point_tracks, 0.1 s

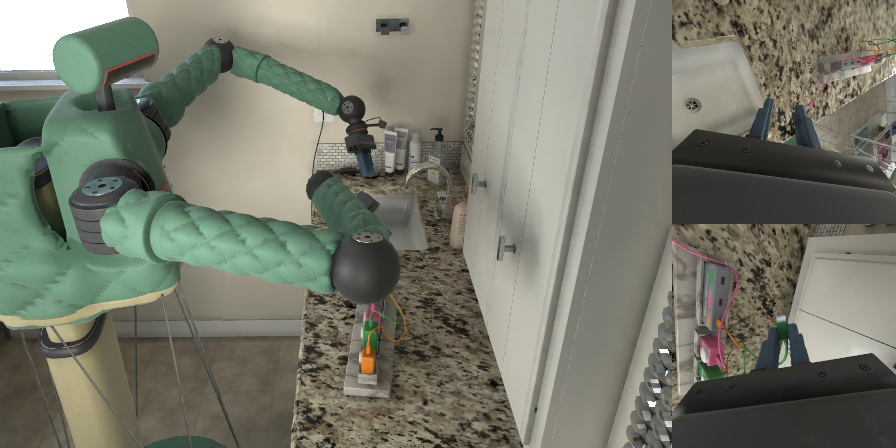R 122 30 1564, 72 55 41, 60 -80 2, 15. L 101 -161 1918, 25 97 -7, -53 7 -84, 30. Base. Camera 1074, -2 -86 -50
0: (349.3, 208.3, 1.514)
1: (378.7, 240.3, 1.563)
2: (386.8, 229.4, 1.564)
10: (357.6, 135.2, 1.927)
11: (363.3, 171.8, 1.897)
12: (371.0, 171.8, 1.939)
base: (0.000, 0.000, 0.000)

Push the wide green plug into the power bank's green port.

0: (342.8, 208.7, 1.530)
1: (376.6, 237.2, 1.570)
2: (380.4, 230.6, 1.574)
10: (357.6, 135.2, 1.926)
11: (363.2, 171.8, 1.897)
12: (370.9, 171.8, 1.939)
